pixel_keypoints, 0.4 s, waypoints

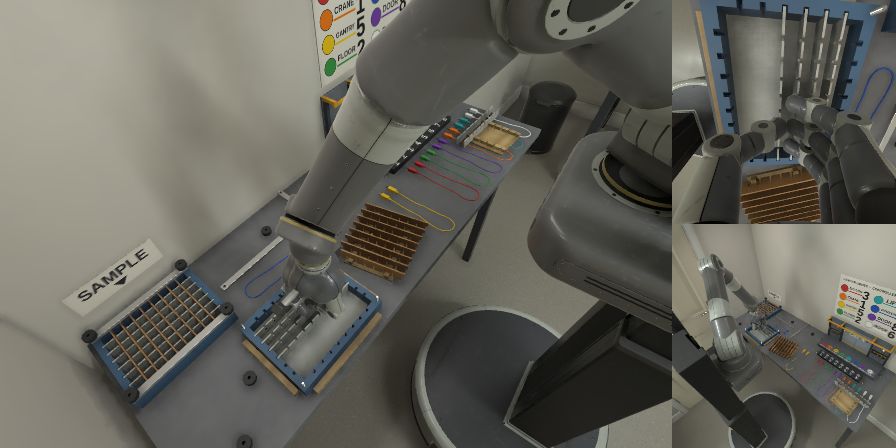R -39 164 748, -1 58 81, -76 -53 38, 0, tips 0 -8 172, 30 11 176, 0 12 176, -30 10 176. Base. Camera 1556, -7 -64 -77

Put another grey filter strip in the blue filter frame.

R525496589527546577518536579t500492504i500502502m500502502r500504502 B500500500
